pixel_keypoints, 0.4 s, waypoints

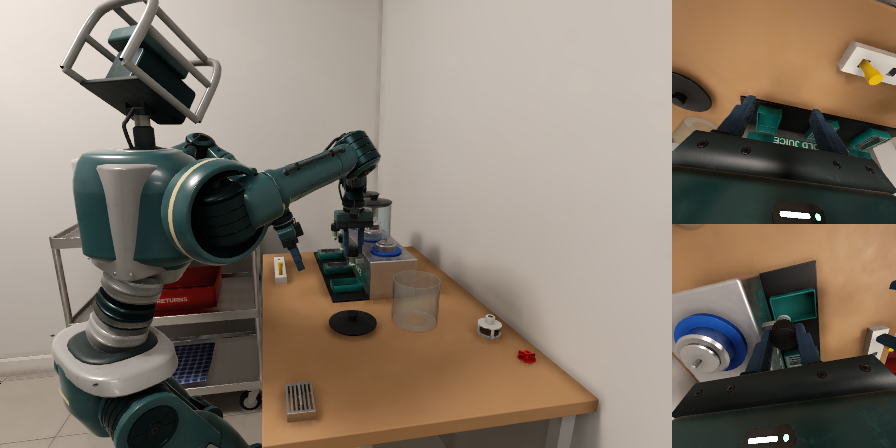R 52 78 1173, 0 97 25, -98 5 -20, 31. L -112 114 1170, 33 90 29, -18 -24 95, 76. Base. Camera 504, 0 -97 -25

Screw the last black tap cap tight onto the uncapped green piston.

R517479500526536502506537498 L448501500 B500500500
